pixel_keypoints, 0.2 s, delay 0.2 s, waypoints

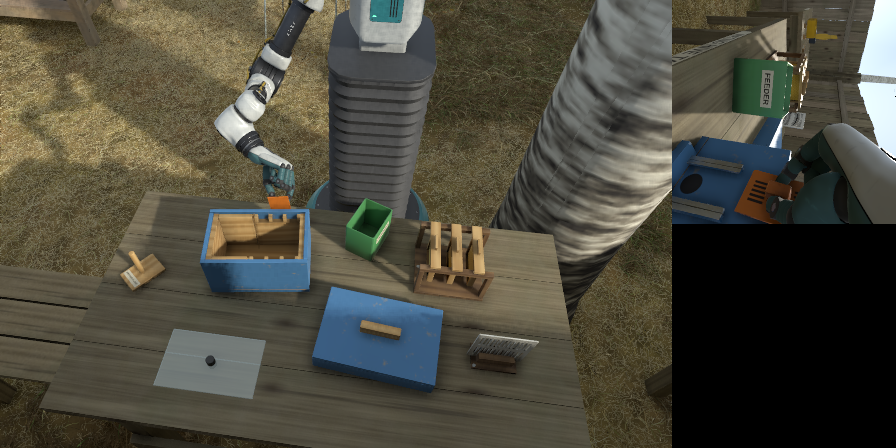R -140 -58 1163, 5 100 -1, 100 -5 -7, 1, tips 16 37 124, 16 61 125, 6 45 62, -10 42 56, -22 42 50. Base. Camera 1037, 1 -60 -80

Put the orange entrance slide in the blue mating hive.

R439397505439468502445467502t501511497i502490497m500500500r500500500l501498502 B500500500
